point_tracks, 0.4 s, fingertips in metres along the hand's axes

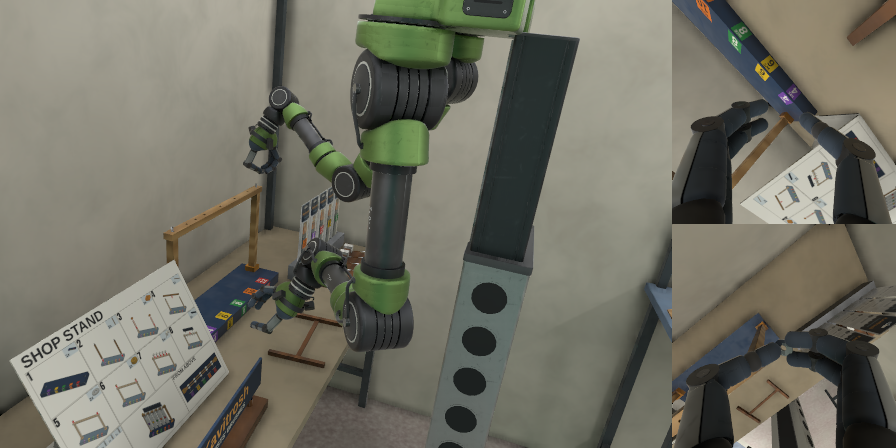R -232 -163 1609, -10 81 57, 78 -30 56, 4, tips 0 -12 130, 12 10 130, -12 9 131. L -198 224 1265, -76 39 53, 5 84 -54, 34, tips 0 26 146, 12 -25 147, -12 -25 146. Base. Camera 794, 10 -93 -36
0: (262.2, 136.9, 1.540)
1: (258.2, 172.3, 1.602)
2: (264.7, 170.5, 1.615)
3 thumb: (0.000, -0.012, 0.130)
4 index: (0.012, 0.010, 0.130)
5 middle: (-0.012, 0.009, 0.131)
10: (289.6, 298.1, 1.201)
11: (254.9, 323.4, 1.250)
12: (255.7, 303.0, 1.279)
13 thumb: (0.000, 0.026, 0.146)
14 index: (0.012, -0.025, 0.147)
15 middle: (-0.012, -0.025, 0.146)
base: (0.000, 0.000, 0.000)

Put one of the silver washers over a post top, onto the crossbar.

0: (260.0, 134.5, 1.519)
1: (253.1, 173.1, 1.556)
2: (259.5, 173.1, 1.566)
3 thumb: (0.000, -0.007, 0.127)
4 index: (0.012, 0.008, 0.130)
5 middle: (-0.012, 0.007, 0.130)
10: (289.6, 298.1, 1.202)
11: (255.0, 323.4, 1.250)
12: (255.8, 302.8, 1.280)
14 index: (0.012, -0.026, 0.147)
